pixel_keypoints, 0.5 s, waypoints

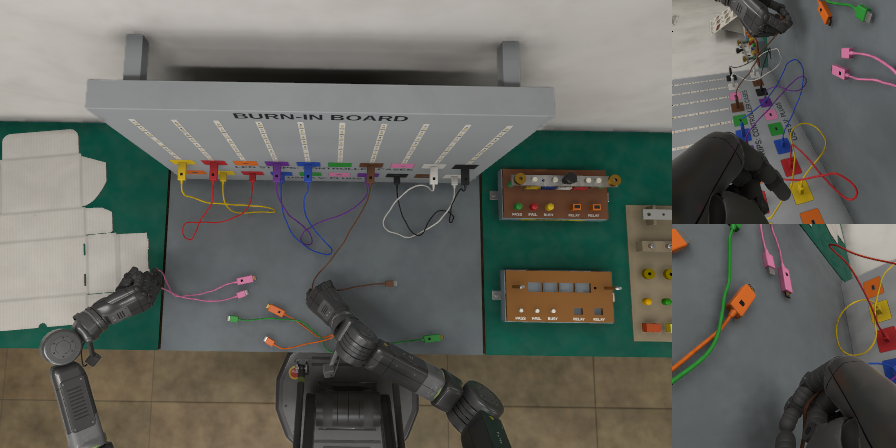R -20 180 1237, 17 -17 97, -86 -51 6, 0, tips 17 41 105, 20 54 106, 6 44 67, -10 41 60, -22 40 54. L -429 108 1104, 1 -73 69, -100 -1 0, 17, tips 15 -24 124, 15 -69 125, 6 -43 74, -10 -40 66, -21 -39 60. Base. Camera 1275, 1 -13 -99

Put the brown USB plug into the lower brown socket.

R481629500497611500485599500t500484501i497516501m500500508r500499506l501500505 L293639500302570500316571500t500500500i500500500m500500500r500500500l500500500 B500500500
